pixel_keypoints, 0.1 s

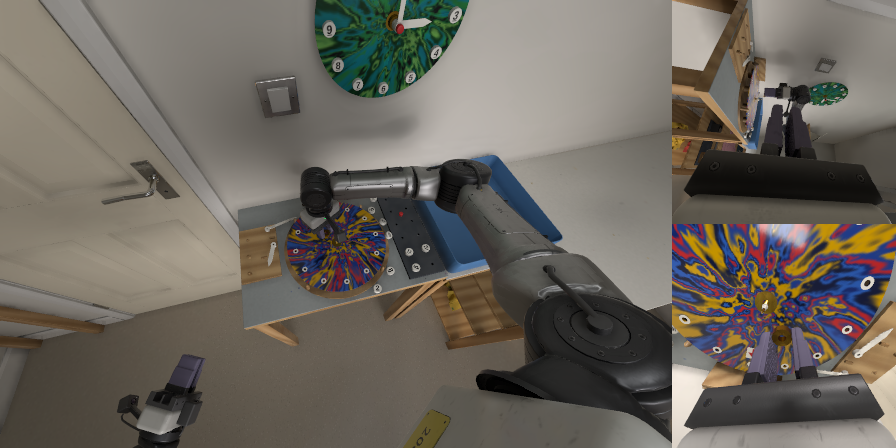R -36 15 706, 6 56 82, -74 58 -35, 21. L -296 285 500, 21 -85 48, 0 -49 -87, 8. Base. Head -43 59. Camera 693, 0 -51 -86

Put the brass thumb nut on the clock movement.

R488470486495502490489514490 L324815500351705494360705505 B500500500 E500500
